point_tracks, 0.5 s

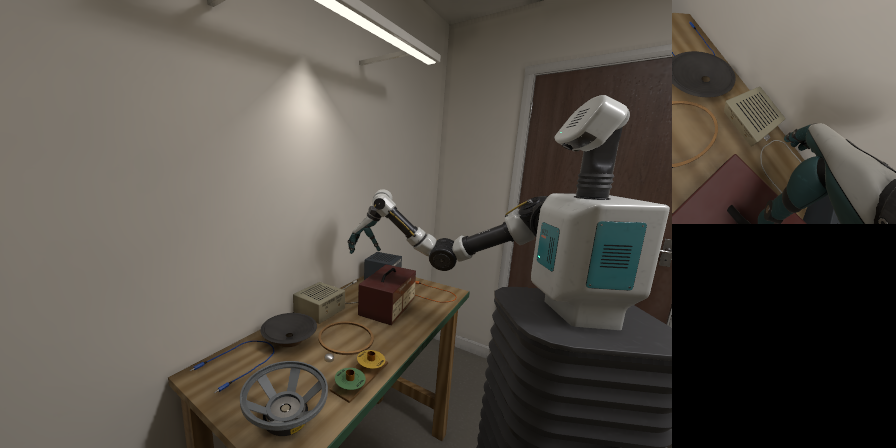R 120 106 1270, 18 97 14, -91 11 39, 96, tips 15 -12 123, 21 106 124, 4 106 125, -13 107 122, -28 104 102. Base. Camera 646, 0 -98 -22
0: (358.9, 220.3, 1.253)
1: (377.3, 247.4, 1.247)
2: (350.8, 249.6, 1.293)
3: (0.015, -0.012, 0.123)
4: (0.021, 0.106, 0.124)
5: (0.004, 0.106, 0.125)
6: (-0.013, 0.107, 0.122)
7: (-0.028, 0.104, 0.102)
base: (0.000, 0.000, 0.000)

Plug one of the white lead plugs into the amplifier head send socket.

0: (370.9, 224.6, 1.363)
1: (390.6, 247.7, 1.337)
2: (367.3, 252.7, 1.397)
